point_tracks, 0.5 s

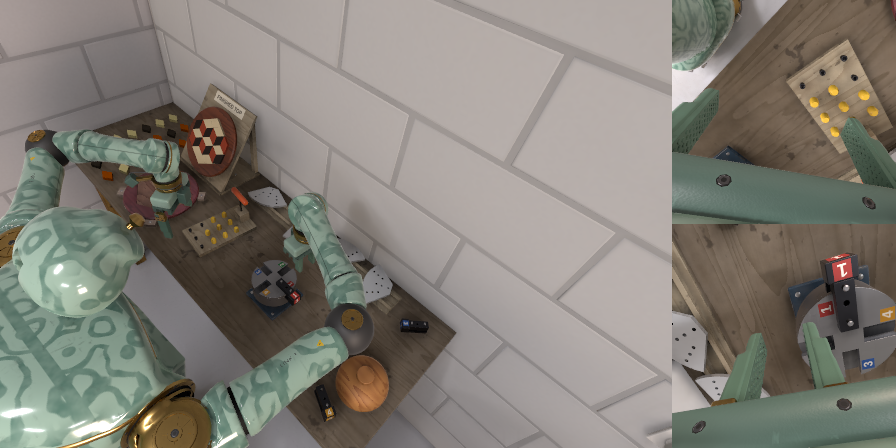R -83 104 1015, -10 65 75, -73 47 -50, 34. L -428 -18 1025, -12 65 75, 16 -73 66, 110. Base. Camera 992, 10 -65 -75
0: (306.0, 233.8, 0.924)
1: (311.9, 256.6, 1.028)
2: (296.5, 267.1, 1.001)
10: (167.9, 184.0, 0.935)
11: (187.5, 199.8, 1.068)
12: (166.5, 234.3, 0.982)
base: (0.000, 0.000, 0.000)

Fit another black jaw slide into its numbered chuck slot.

0: (305.9, 233.8, 0.923)
1: (311.8, 256.7, 1.027)
2: (296.4, 267.2, 1.000)
10: (167.8, 184.1, 0.934)
11: (187.4, 199.9, 1.067)
12: (166.3, 234.4, 0.981)
base: (0.050, 0.016, -0.040)
